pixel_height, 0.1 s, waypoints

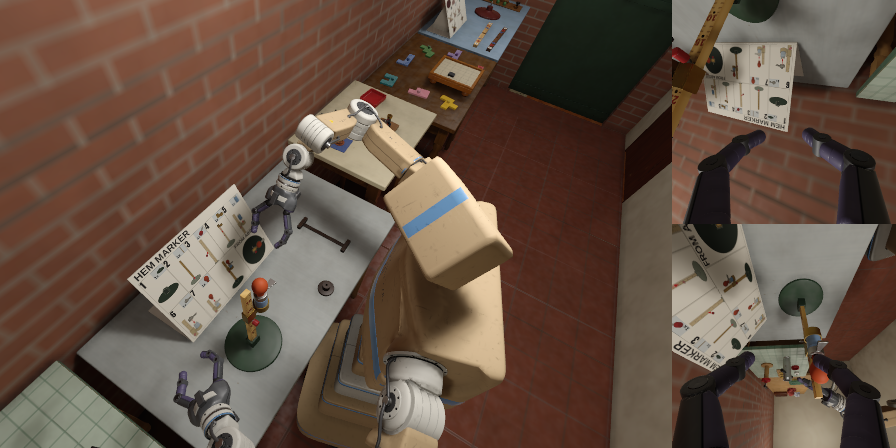R -106 789 540, -33 78 -53, 82 -5 -57, 67, tips 0 -42 146, 0 42 147. L -230 846 209, -54 45 72, -67 28 -68, 42, tips 0 29 146, 0 -29 146. Base. Camera 1121, 9 79 60, 99 -11 0

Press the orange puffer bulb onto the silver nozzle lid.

R265224322500500501501t500500500i500501500 L193366275500500499501t500500500i500500500 B500500500
